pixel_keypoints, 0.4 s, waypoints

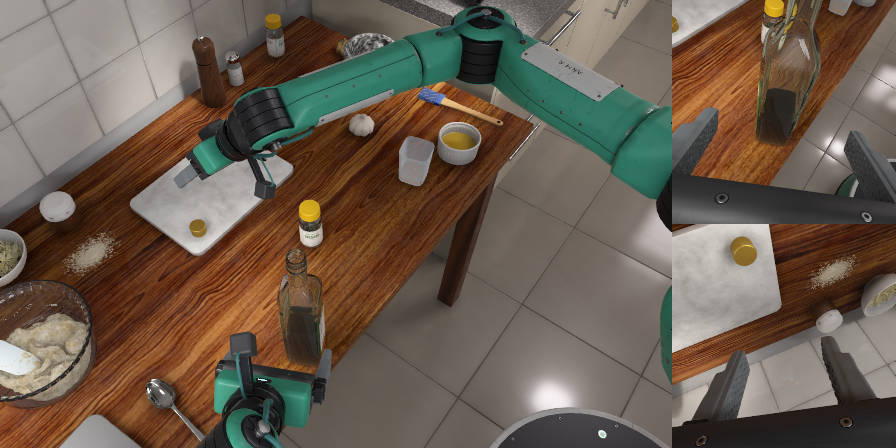R -237 -89 1002, -64 31 71, -55 46 -70, 60. L -70 174 795, 15 -29 94, 98 13 -12, 105. Camera 939, -1 -60 -80

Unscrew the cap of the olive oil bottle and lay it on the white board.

done
